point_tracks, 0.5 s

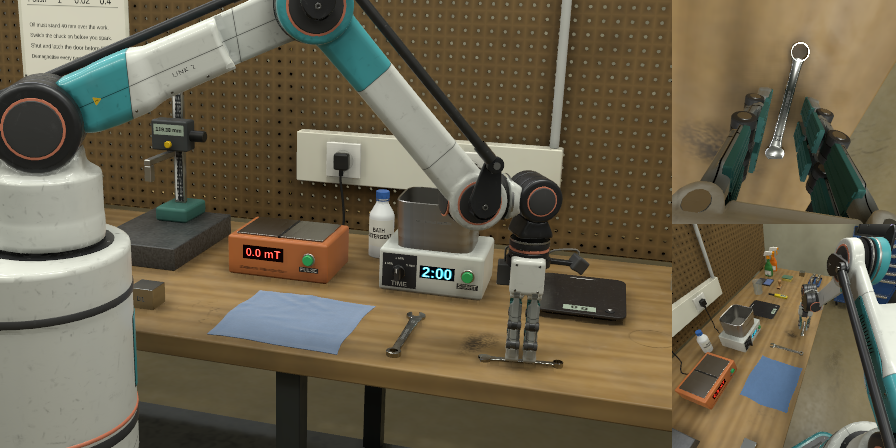R 305 199 1460, -2 96 27, -20 26 -94, 32. Camera 617, 2 -96 -27
0: (526.0, 274.6, 1.428)
1: (520.4, 337.6, 1.484)
2: (520.1, 349.8, 1.436)

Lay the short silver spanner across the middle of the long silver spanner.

0: (525.7, 282.3, 1.431)
1: (520.0, 348.5, 1.473)
2: (520.0, 353.3, 1.454)
